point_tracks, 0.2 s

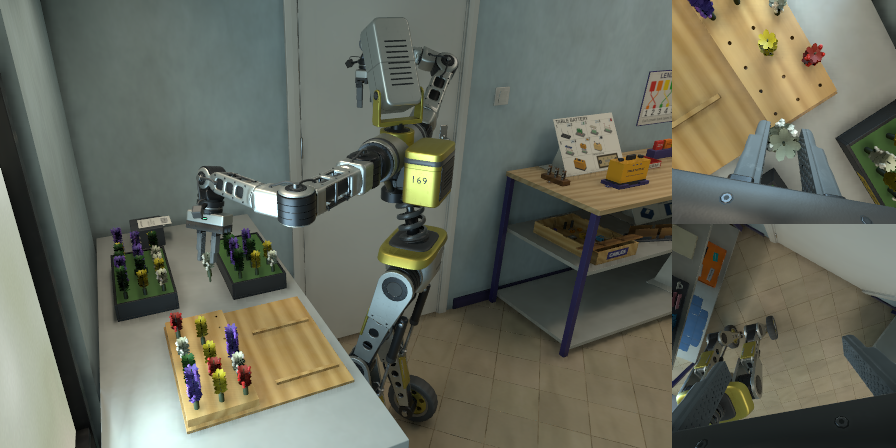R 115 -462 1902, 0 91 41, 45 -37 81, 110. L -337 87 1323, -10 98 17, -93 -15 33, 28. Base. Camera 839, 0 -91 -41
0: (366.3, 67.6, 1.852)
1: (358.3, 103.7, 1.849)
2: (372.1, 97.8, 1.955)
10: (209.1, 211.1, 1.302)
11: (198.7, 254.5, 1.330)
12: (214.2, 257.7, 1.315)
base: (0.000, 0.000, 0.000)

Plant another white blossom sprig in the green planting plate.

10: (219.0, 201.0, 1.347)
11: (213.3, 244.0, 1.371)
12: (219.6, 245.2, 1.364)
